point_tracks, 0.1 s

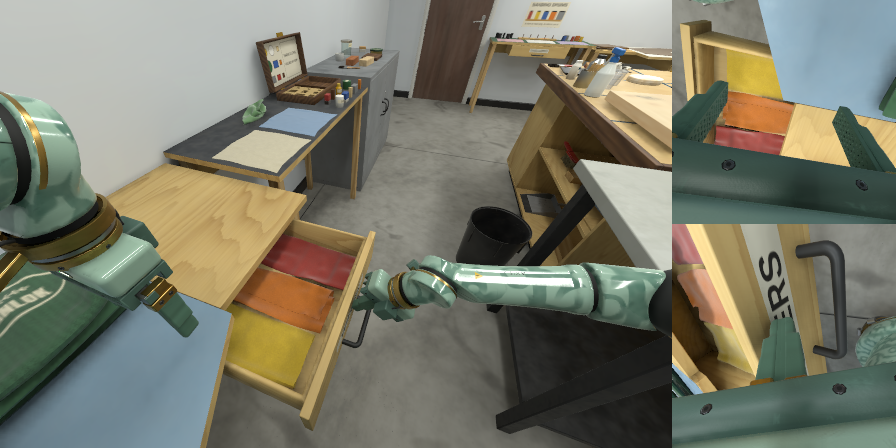R 52 188 575, -59 42 69, 73 64 24, 0. L -227 104 304, 0 73 69, -93 -24 26, 100. Base. Head -3 43. Camera 1297, 0 -73 -68
0: (397.0, 292.0, 0.492)
1: (354.3, 301.4, 0.572)
2: (360.4, 306.3, 0.577)
10: (81.5, 242.1, 0.222)
11: (115.8, 292.6, 0.319)
12: (188.7, 325.1, 0.288)
base: (0.000, 0.000, 0.000)
head: (-0.053, 0.750)

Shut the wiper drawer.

0: (386.2, 289.5, 0.498)
1: (344.8, 298.1, 0.578)
2: (350.9, 303.0, 0.583)
10: (81.3, 242.0, 0.222)
11: (115.7, 292.5, 0.320)
12: (188.5, 325.0, 0.289)
head: (-0.056, 0.750)
